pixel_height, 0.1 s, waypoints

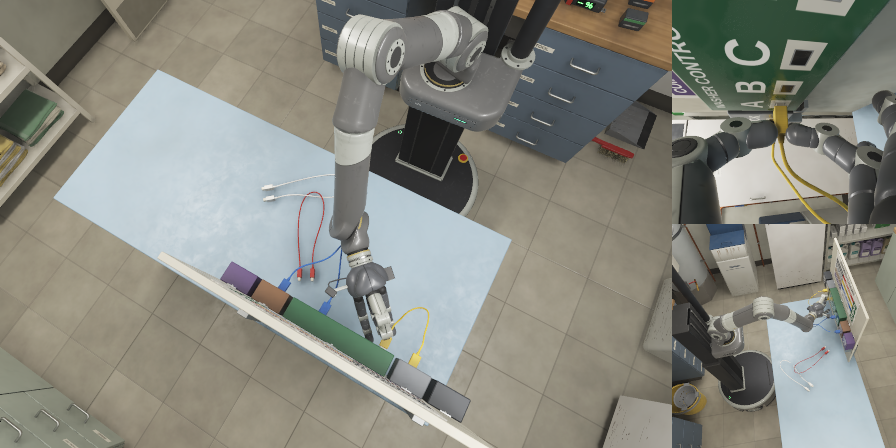R 60 930 23, 29 16 -94, -8 99 15, 7, tips 0 -18 158, 30 95 176, 0 12 159, -30 95 176. Base. Camera 1162, -6 95 31, 100 6 0

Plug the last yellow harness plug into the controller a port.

R382340232500501500493t500513492i500500500m500481491r500500500 B500500500
